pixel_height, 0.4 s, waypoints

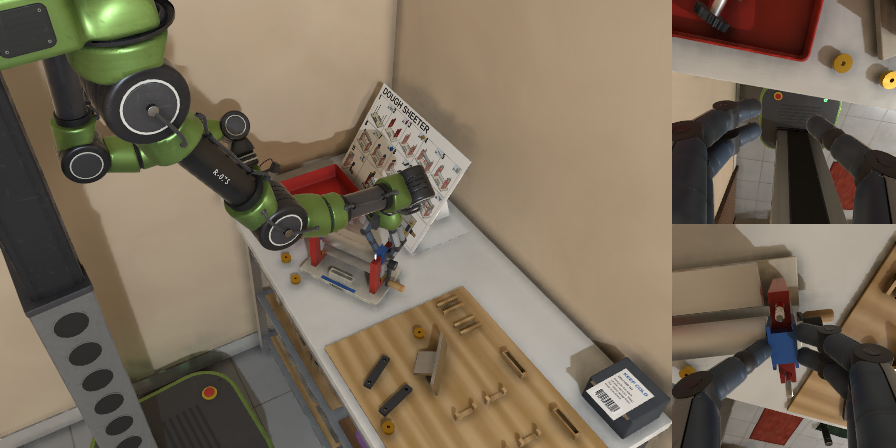R 108 1089 1059, 2 100 -2, 84 -3 -54, 18, tips 0 -18 145, 12 17 146, -12 17 146. L -215 1090 1193, 0 100 0, 55 0 -84, 37, tips 0 28 146, 12 -27 147, -12 -26 147. Base. Camera 1223, 0 69 73, 100 0 0

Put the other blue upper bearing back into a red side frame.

R382248134501499500508t500496500i500505500m500505500 L254212133500500500501t500500500i500499500m500500501 B500500500
